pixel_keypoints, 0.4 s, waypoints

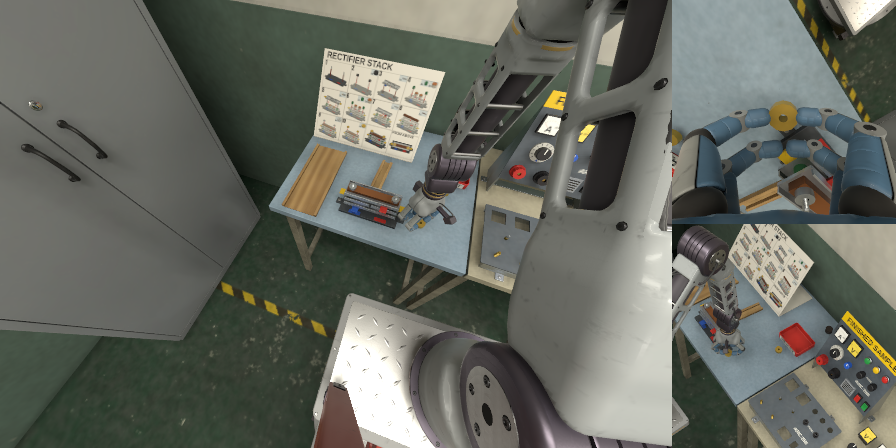R 245 -11 714, 0 48 88, -86 45 -24, 23, tips 18 -20 130, 18 19 130, -18 9 126, -18 -9 126. Camera 1502, 0 -48 -88

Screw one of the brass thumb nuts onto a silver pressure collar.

R578420456570458460562464465t500507497i500489495m500500500r500500500
